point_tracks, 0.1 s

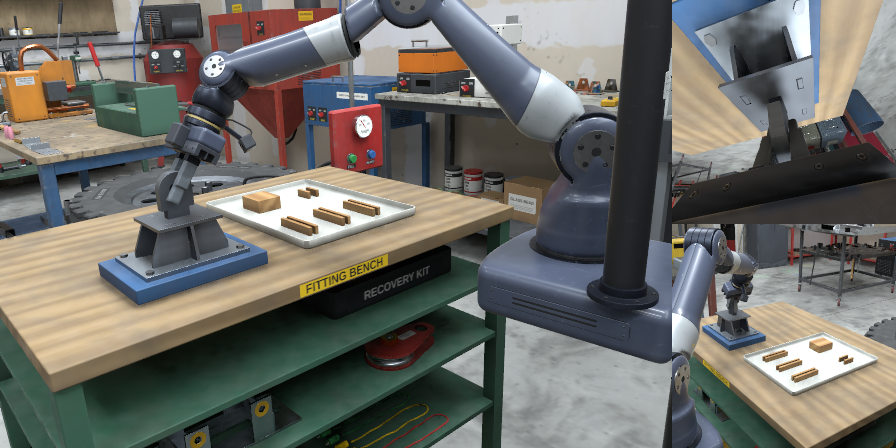R -277 -49 1021, -39 92 -8, 64 21 -74, 16. Base. Camera 393, -5 -95 -31
0: (199.5, 129.6, 1.031)
1: (165.9, 192.3, 1.034)
2: (175.3, 196.0, 1.008)
base: (0.000, 0.000, 0.000)

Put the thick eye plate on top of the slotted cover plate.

0: (199.8, 130.3, 1.031)
1: (167.9, 193.6, 1.030)
2: (173.5, 195.8, 1.014)
